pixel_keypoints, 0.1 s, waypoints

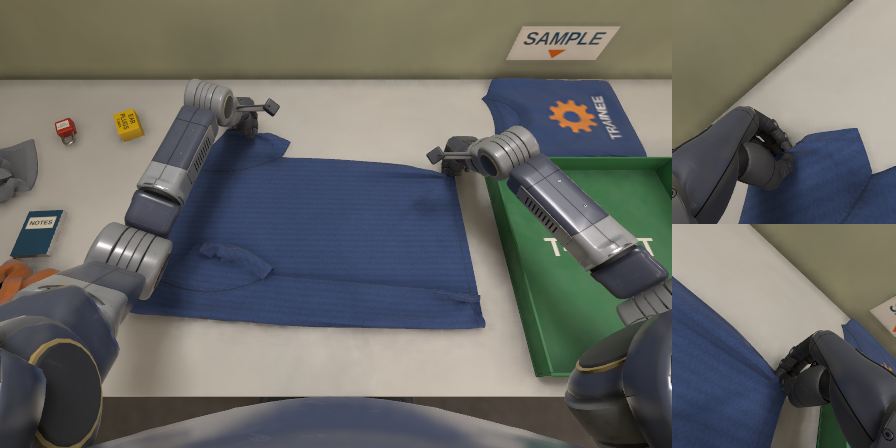R 258 -115 762, 0 47 88, 0 -88 47, 0, tips 12 51 119, 20 57 125, 3 57 126, -12 51 122, -27 53 109. L -210 -221 822, 0 46 89, 0 89 -46, 2, tips 17 -44 120, 21 -59 123, 4 -63 123, -12 -63 121, -27 -65 110. Base. Head 0 62. Camera 637, 0 -47 -88

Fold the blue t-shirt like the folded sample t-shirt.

R628371501611430502609419502t508524484i500478490m501486493r500501500l500501500 L403311504415371505416365501t500494498i500505499m500503500r500503500l500503500 B501500500 E498498
